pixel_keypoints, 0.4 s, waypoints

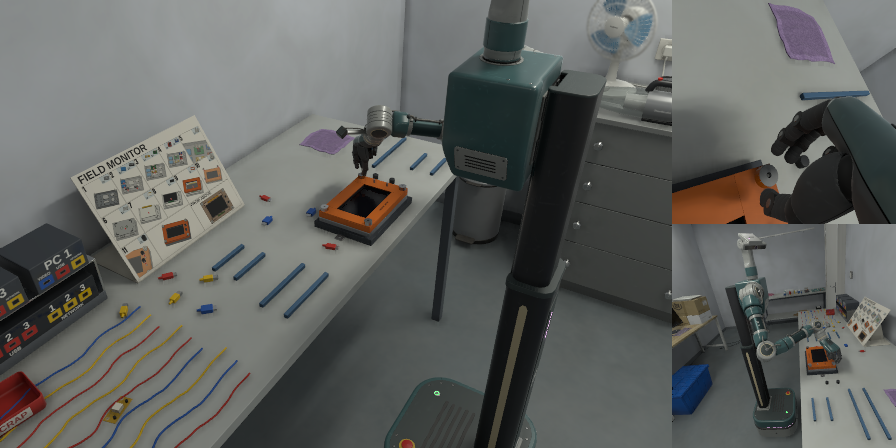R 79 -172 1710, 1 82 57, -25 -55 80, 32, tips 15 23 124, 23 70 126, 6 70 125, -10 40 66, -21 39 60. Base. Camera 1715, -2 -82 -57

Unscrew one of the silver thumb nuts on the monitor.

R525370506527430504522416508t500500500i500500500m500500500r500500500l499500500 B500500500
